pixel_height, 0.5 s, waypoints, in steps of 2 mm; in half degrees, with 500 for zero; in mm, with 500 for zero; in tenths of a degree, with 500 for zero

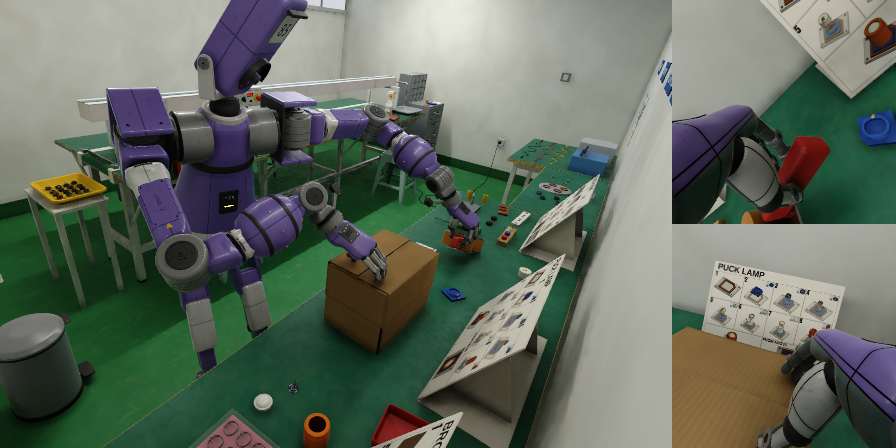R 119 510 777, 32 90 29, 76 -7 -64, 73, tips 17 3 124, 21 91 126, 4 92 125, -11 92 121. L 460 590 1074, 13 98 17, -83 1 56, 16, tips 17 -24 125, 26 -55 125, 3 -55 126, -12 -53 121. Base. Camera 1522, 4 46 89, 100 -8 0

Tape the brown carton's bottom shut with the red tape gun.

R366266502501500501501t499500500i500500500m500500500r499500500 L471217499518500488484t501463486i494518492m501511495r500504499 B500500500
